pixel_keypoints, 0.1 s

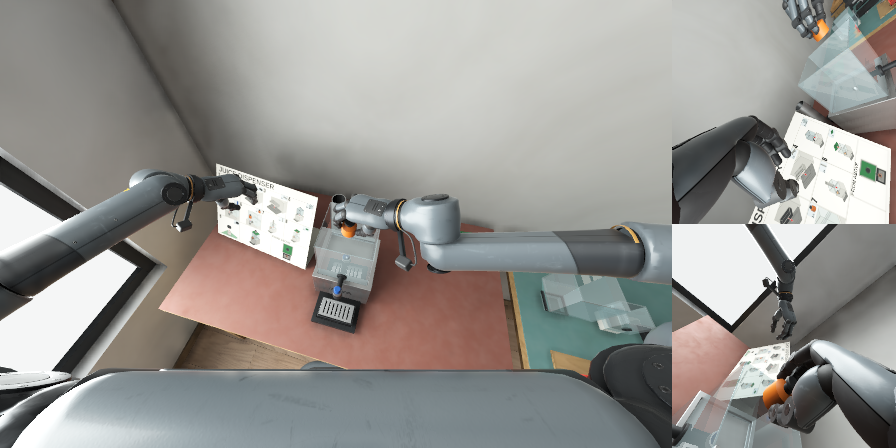R 35 7 570, -21 31 93, -86 -52 -2, 33, tips 16 22 123, 26 70 125, 6 71 124, -14 43 56. L -267 -61 676, 7 28 96, -87 49 -8, 30, tips 16 -23 123, 26 -70 125, 6 -70 125, -13 -40 66. Base. Head 0 55. Camera 842, 0 -57 -82

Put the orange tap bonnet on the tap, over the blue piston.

R520516464511541471498529470t501516497i500494499m500494498r500500500 L386440500399475499417460500t500500500i500500500r500499499 B500500500
